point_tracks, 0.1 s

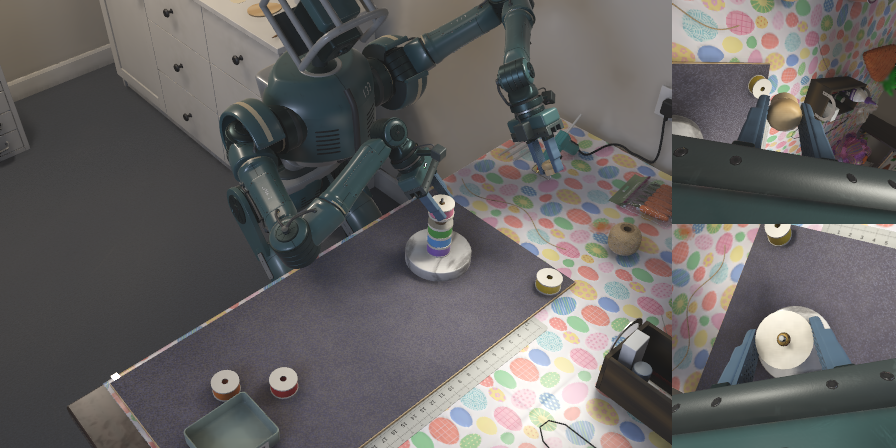R 231 -40 1715, 59 71 39, -32 65 -69, 54. L 457 -122 1693, 39 90 17, 47 -4 -88, 32. Base. Camera 1306, -3 -74 -67
0: (411.4, 163.6, 1.669)
1: (446.0, 193.8, 1.741)
2: (438.1, 215.5, 1.690)
10: (529.7, 113.8, 1.672)
11: (558.1, 164.8, 1.670)
12: (540.9, 167.2, 1.716)
base: (0.000, 0.000, 0.000)

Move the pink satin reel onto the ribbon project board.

0: (411.4, 162.8, 1.670)
1: (445.9, 194.9, 1.737)
2: (437.8, 214.1, 1.692)
10: (529.7, 113.8, 1.672)
11: (556.2, 165.0, 1.675)
12: (542.6, 166.9, 1.711)
